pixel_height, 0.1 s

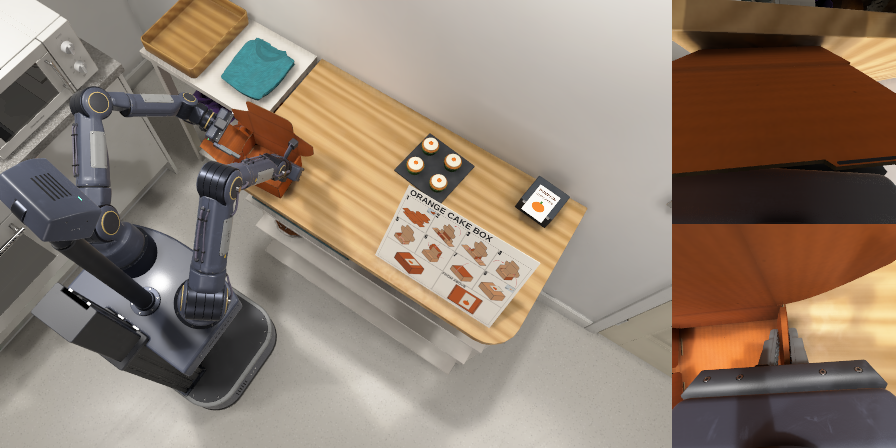R -147 1631 876, 24 86 45, 87 2 -49, 14. L -314 1586 952, 84 40 -37, 45 -14 88, 103. Base. Camera 1671, 0 93 38, 100 0 0

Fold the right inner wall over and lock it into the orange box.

R295167040499501499492 L244141082502500500501 B500500500
